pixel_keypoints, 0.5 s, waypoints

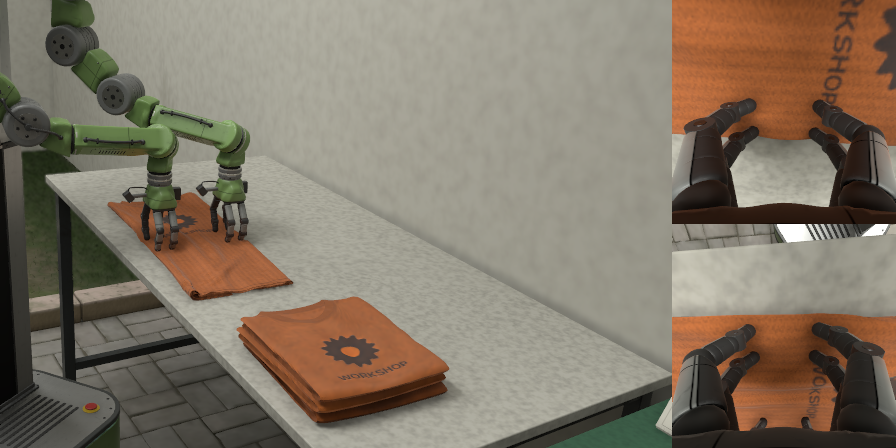R -444 40 2021, -8 94 34, -52 -33 79, 62, tips 18 -39 146, 18 39 146, -18 39 147, -18 -39 146. L -284 20 2113, -8 94 33, -52 -32 79, 62, tips 19 39 147, 18 -39 146, -18 -39 146, -18 39 146. Base. Camera 775, 8 -94 -34

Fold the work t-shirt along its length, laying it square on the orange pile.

R324457500328532502319517498t500505500i500495501m500495500r500505500 L393447501386505499397519502t500495500i500505500m500505500r500495501 B500500500
